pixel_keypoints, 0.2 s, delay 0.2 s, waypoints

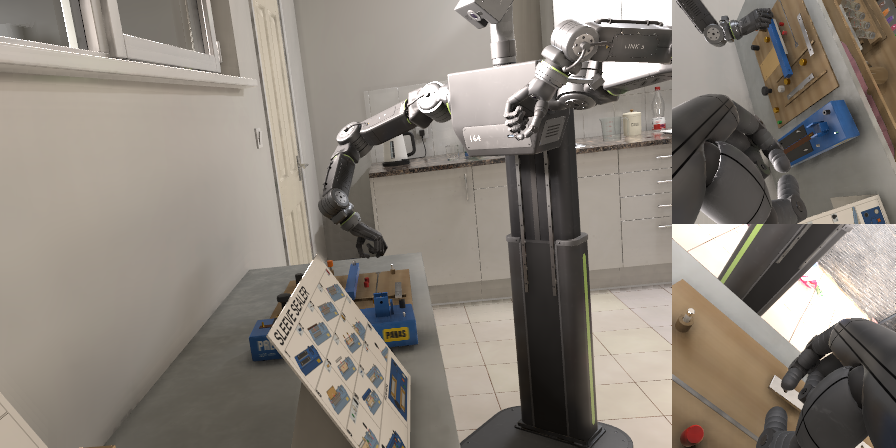R 108 102 1851, 11 98 19, 99 -9 -11, 8, tips 14 25 91, 15 54 92, 5 37 63, -8 34 56, -18 33 50. L 365 -166 1236, -31 92 -23, 39 -10 -92, 0, tips 15 -31 90, 16 -48 92, 5 -37 63, -9 -34 56, -18 -33 50. Base. Camera 535, -13 -98 -18

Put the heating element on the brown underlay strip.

R534505503534565502540564503t500500500i500500500m500500499r500500500l500500499 L699292500689370498680374502t500500500i499500500m500500500r500501500l500500501 B499500500
